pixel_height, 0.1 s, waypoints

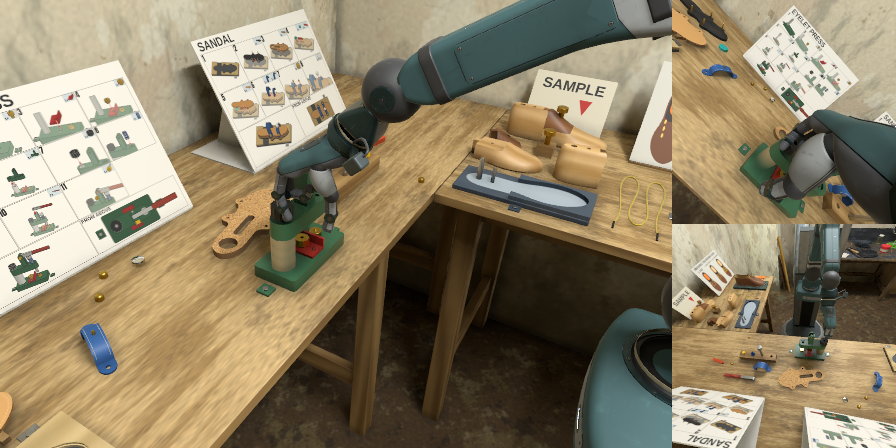R -35 417 649, 0 100 0, -90 0 43, 35, tips 15 9 124, 18 74 125, 6 43 74. Base. Camera 554, 2 55 83, 100 -3 0

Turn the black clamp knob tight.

R292209135499502499511t500501500i498521499m500500500 B500500500
